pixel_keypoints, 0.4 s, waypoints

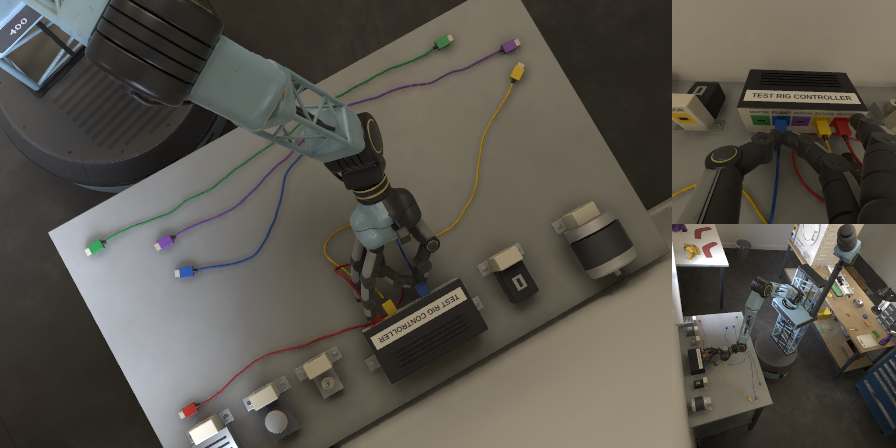R 131 89 1429, 39 78 49, -88 47 -4, 0, tips 0 -12 175, 30 94 176, 0 6 177, -30 94 176. Base. Camera 1486, 0 -8 -100

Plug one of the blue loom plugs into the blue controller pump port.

R554503486580571498569579498t500529484i500500500m500457469r500500500
